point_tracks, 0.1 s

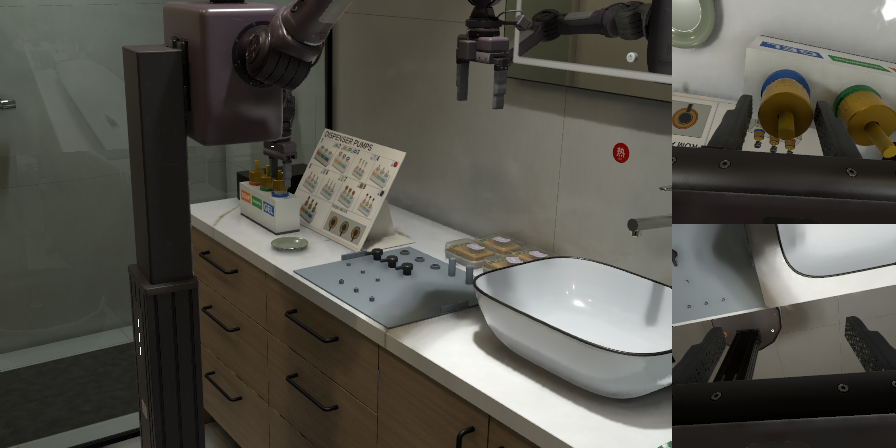R 282 -247 1658, 0 96 29, 44 26 -86, 110. L -161 -124 2458, 0 96 29, -59 -23 77, 56. Base. Camera 746, 0 -96 -29
0: (481.9, 35.3, 1.623)
1: (460.0, 93.3, 1.714)
2: (498.6, 102.2, 1.602)
10: (278.9, 139.7, 2.423)
11: (272.6, 177.8, 2.488)
12: (286.8, 182.9, 2.429)
base: (0.000, 0.000, 0.000)

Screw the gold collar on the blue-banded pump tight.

0: (482.0, 35.3, 1.623)
1: (460.1, 93.3, 1.714)
2: (498.7, 102.3, 1.602)
10: (278.7, 139.7, 2.424)
11: (268.5, 178.8, 2.476)
12: (290.6, 181.9, 2.441)
